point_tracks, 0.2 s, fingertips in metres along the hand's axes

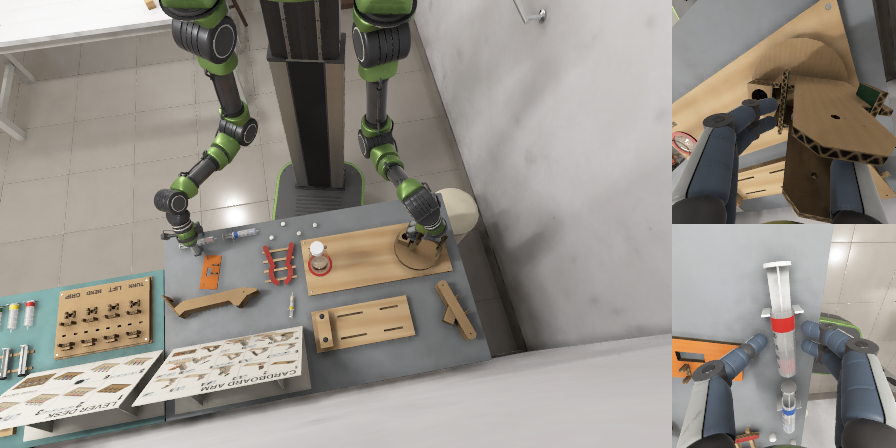R -482 63 1354, 0 29 96, -25 -93 28, 37, tips 0 -28 146, 12 27 147, -12 27 146. L 272 42 1246, -9 30 95, 91 41 -4, 16, tips 0 17 145, 12 -15 146, -12 -16 146. Base. Camera 2096, -1 -37 -93
0: (186.1, 231.6, 1.240)
1: (199.9, 248.4, 1.346)
2: (197.4, 233.2, 1.362)
3 thumb: (0.000, -0.028, 0.146)
4 index: (0.012, 0.027, 0.147)
5 middle: (-0.012, 0.027, 0.146)
10: (430.7, 224.9, 1.132)
11: (423.7, 238.1, 1.246)
12: (413.5, 233.6, 1.247)
13 thumb: (0.000, 0.017, 0.145)
14 index: (0.012, -0.015, 0.146)
15 middle: (-0.012, -0.016, 0.146)
base: (0.000, 0.000, 0.000)

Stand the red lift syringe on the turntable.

0: (186.1, 231.6, 1.240)
1: (199.6, 247.0, 1.348)
2: (197.6, 234.5, 1.361)
3 thumb: (0.000, -0.022, 0.146)
4 index: (0.012, 0.022, 0.147)
5 middle: (-0.012, 0.022, 0.146)
10: (430.7, 224.9, 1.132)
11: (423.7, 238.1, 1.246)
12: (413.4, 233.5, 1.247)
13 thumb: (0.000, 0.016, 0.145)
14 index: (0.012, -0.016, 0.146)
